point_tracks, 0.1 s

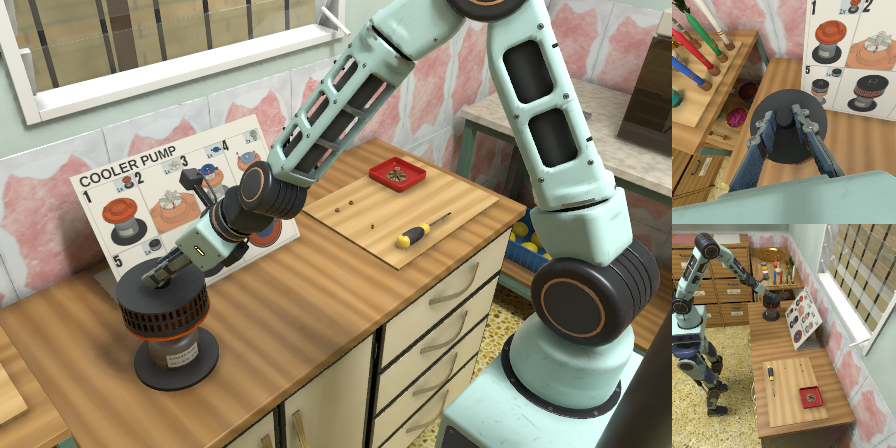R -277 73 867, -70 41 59, 32 -55 77, 30. Base. Camera 1637, 3 -81 -59
0: (203.2, 238.9, 0.797)
1: (152.2, 278.6, 0.848)
2: (170.1, 259.2, 0.886)
base: (0.000, 0.000, 0.000)

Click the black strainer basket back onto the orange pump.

0: (202.1, 246.0, 0.805)
1: (157.8, 279.9, 0.867)
2: (165.0, 272.0, 0.883)
